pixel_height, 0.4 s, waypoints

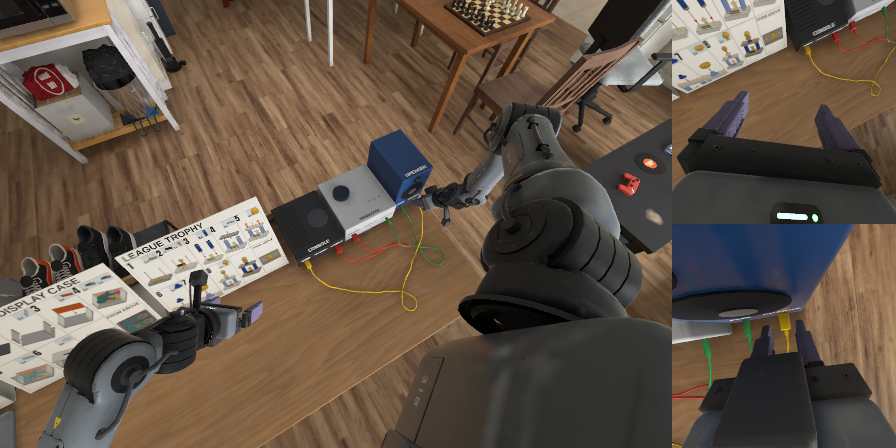R 331 909 553, -24 86 44, 88 0 48, 33. L -230 643 106, 11 90 42, 99 -7 -12, 94. Base. Camera 980, 0 90 44, 100 0 0

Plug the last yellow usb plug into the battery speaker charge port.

R434203132499500500559 L236305337 B500500500
